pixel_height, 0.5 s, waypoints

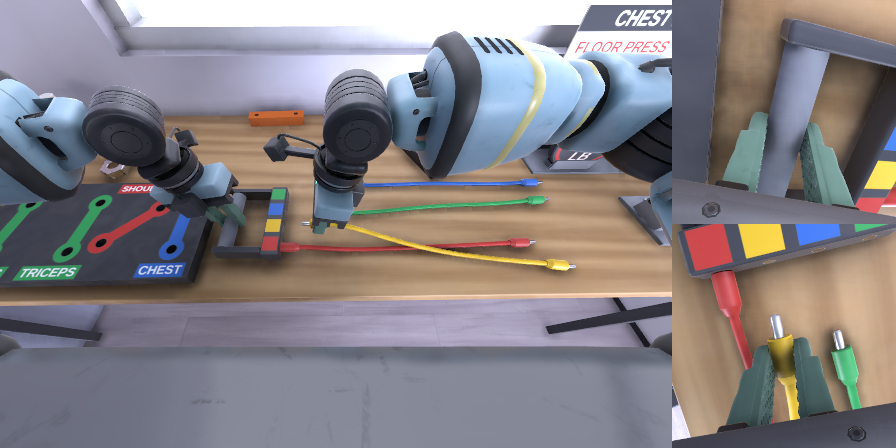R -30 341 223, -25 97 0, -1 -1 100, 16. L -204 366 244, 20 98 1, 98 -20 1, 26. Base. Head 0 57. Camera 391, 0 84 54, 100 0 0

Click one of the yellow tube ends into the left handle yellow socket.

R303227028501500500484 L231219026500500500474 B500500500 E500500
